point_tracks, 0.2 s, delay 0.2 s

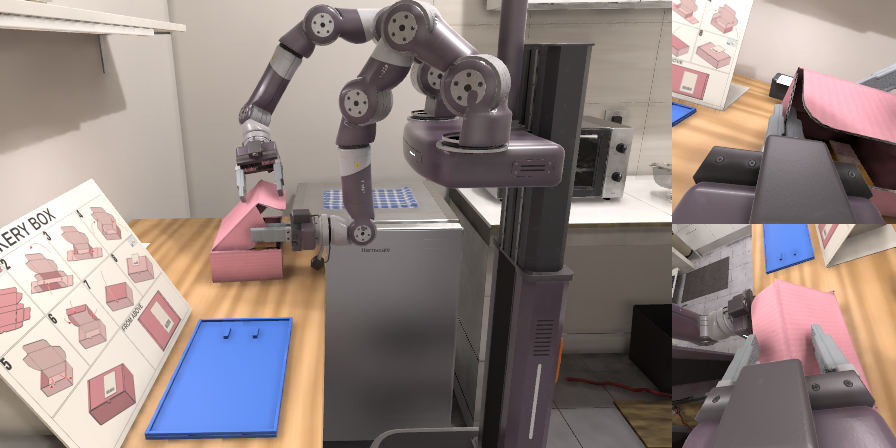R -170 -72 1189, 14 86 -49, -99 17 1, 75. L -169 19 1113, -99 4 -11, -12 -38 92, 6. Base. Camera 1378, -1 -95 -32
0: (256.6, 149.5, 1.248)
1: (280.9, 187.5, 1.188)
2: (239.8, 194.7, 1.189)
10: (311.8, 229.9, 1.126)
11: (255.7, 229.7, 1.125)
12: (255.4, 234.6, 1.101)
base: (0.000, 0.000, 0.000)

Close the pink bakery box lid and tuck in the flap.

0: (256.9, 151.4, 1.249)
1: (280.8, 189.6, 1.189)
2: (239.7, 196.5, 1.190)
10: (311.4, 230.0, 1.126)
11: (255.2, 230.5, 1.122)
12: (255.0, 234.2, 1.103)
